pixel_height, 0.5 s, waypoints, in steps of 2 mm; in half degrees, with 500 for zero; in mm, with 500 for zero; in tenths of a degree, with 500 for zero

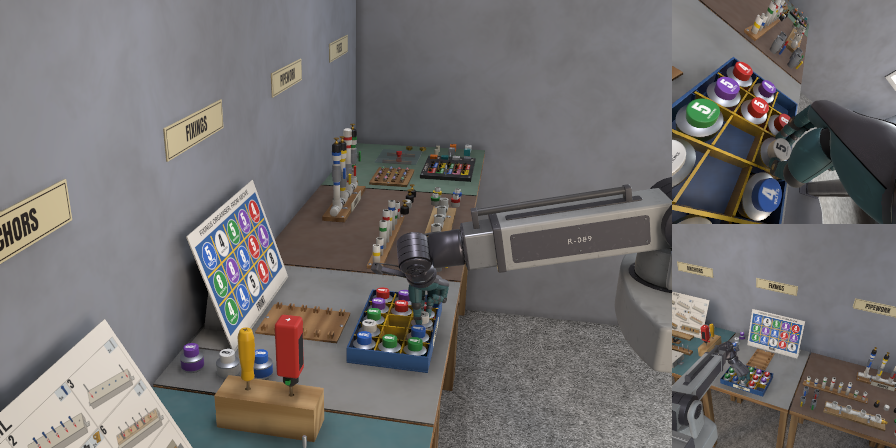R 189 781 1424, 3 100 0, 40 -1 92, 25, tips 16 27 122, 24 67 123, 6 67 123, -8 29 64, -17 31 56. Base. Camera 1639, 0 36 93, 100 1 0

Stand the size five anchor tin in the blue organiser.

R421317426500500500503t500498500i500501500m500502500r500499500l500500500 B500500500
